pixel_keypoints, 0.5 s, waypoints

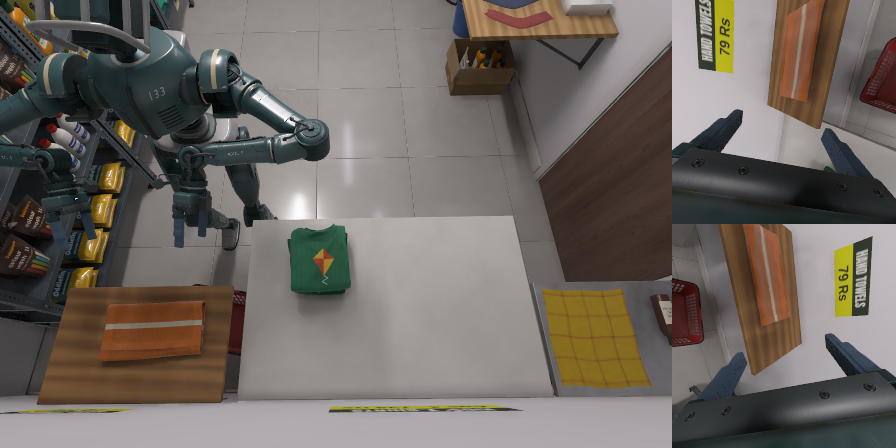R -679 43 944, 16 97 20, 9 19 -98, 110. L -380 35 941, -11 97 20, 11 -19 98, 110. Base. Camera 1182, -2 -40 -92

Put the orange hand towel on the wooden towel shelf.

R229453499258512500227530500 L356448498366508499341524499 B500500500
